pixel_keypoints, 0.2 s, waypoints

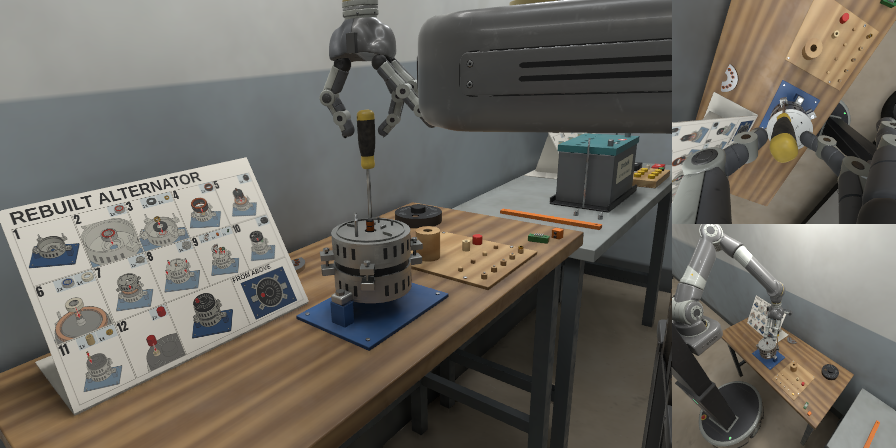R 53 -176 900, 7 95 31, 94 4 -33, 43, tips 0 -34 176, 30 119 162, 0 32 177, -30 121 160. Base. Camera 433, -7 -95 -31

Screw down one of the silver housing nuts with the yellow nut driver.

R525243500512354471544347529t500499500i500505496m500500501r500503497
